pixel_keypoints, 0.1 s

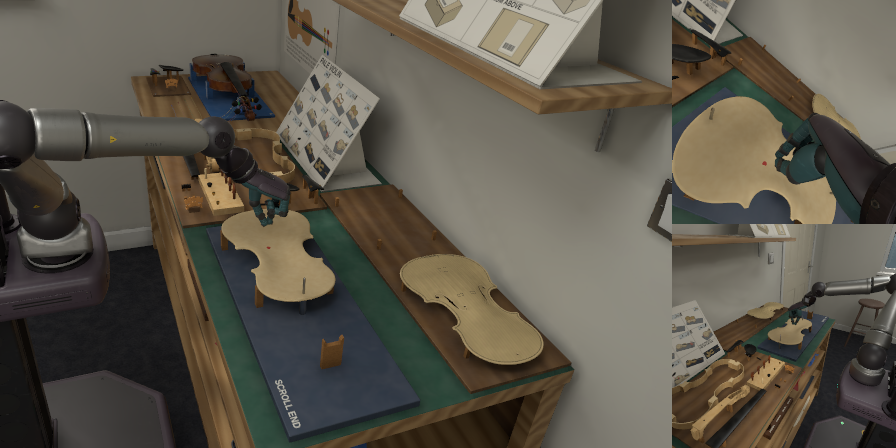R -144 -9 1251, -8 85 52, 92 -13 36, 0, tips 14 38 123, 18 50 125, 6 44 71, -10 41 63, -21 39 57. Base. Camera 775, 8 -85 -52

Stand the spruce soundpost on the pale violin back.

R428399509420476507435474511t500488500i498521502m500500503r500500502l500500501
